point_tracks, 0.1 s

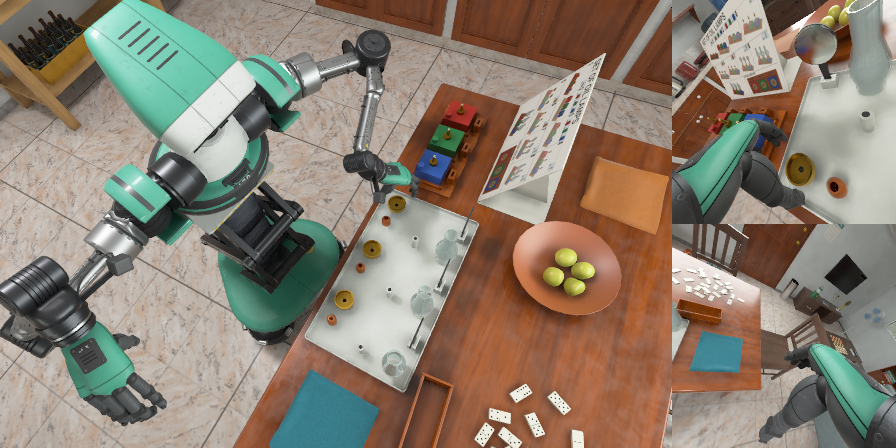R -309 240 657, 10 47 88, 53 73 -44, 96, tips 15 -12 123, 21 106 124, 4 106 125, -13 107 122, -28 104 102. L 181 -82 1187, 10 46 88, -96 28 -4, 77, tips 15 0 125, 24 -93 126, 6 -92 126, -10 -40 66, -22 -39 59. Base. Camera 1092, -10 -47 -88
0: (98.9, 358.3, 0.552)
1: (133.0, 340.6, 0.683)
2: (155.9, 404.4, 0.631)
3: (0.015, -0.012, 0.123)
4: (0.021, 0.106, 0.124)
5: (0.004, 0.106, 0.125)
6: (-0.013, 0.107, 0.122)
7: (-0.028, 0.104, 0.102)
10: (398.6, 171.2, 1.081)
11: (381.2, 199.6, 1.185)
12: (412.8, 190.3, 1.189)
13: (0.015, 0.000, 0.125)
14: (0.024, -0.093, 0.126)
15: (0.006, -0.092, 0.126)
16: (-0.010, -0.040, 0.066)
17: (-0.022, -0.039, 0.059)
base: (0.000, 0.000, 0.000)

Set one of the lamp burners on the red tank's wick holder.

0: (98.6, 357.2, 0.551)
1: (132.8, 339.8, 0.683)
2: (155.6, 403.5, 0.631)
10: (397.8, 173.6, 1.089)
11: (380.6, 201.4, 1.193)
12: (411.9, 192.0, 1.197)
13: (0.015, -0.001, 0.125)
14: (0.024, -0.092, 0.126)
17: (-0.021, -0.040, 0.060)
